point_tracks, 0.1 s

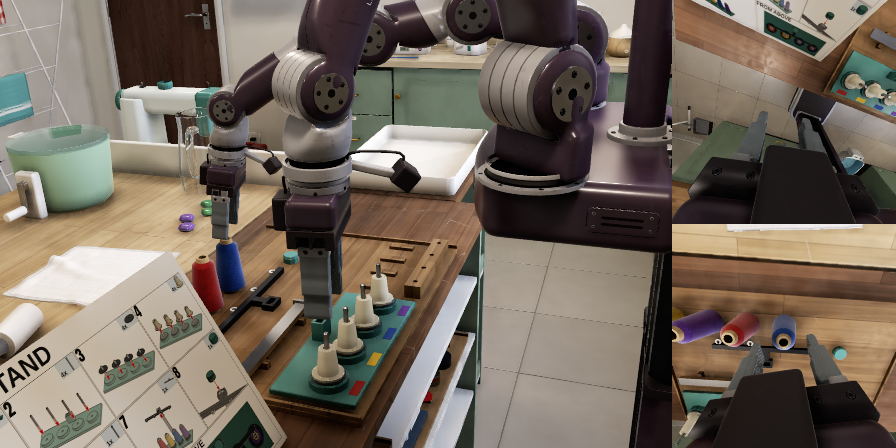R -204 1 1367, -9 91 40, 12 -38 92, 62. L -13 75 794, 4 92 38, 19 -38 91, 46. Base. Camera 650, -4 -93 -38
0: (226.2, 161.8, 1.319)
1: (218.6, 232.4, 1.329)
2: (229.9, 215.1, 1.404)
10: (317.6, 187.8, 0.748)
11: (328.8, 279.7, 0.824)
12: (316.3, 308.4, 0.764)
base: (0.000, 0.000, 0.000)

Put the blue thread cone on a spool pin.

0: (226.8, 169.4, 1.324)
1: (219.3, 239.8, 1.333)
2: (230.6, 222.3, 1.409)
10: (317.3, 187.9, 0.749)
11: (328.5, 279.7, 0.824)
12: (316.0, 308.4, 0.764)
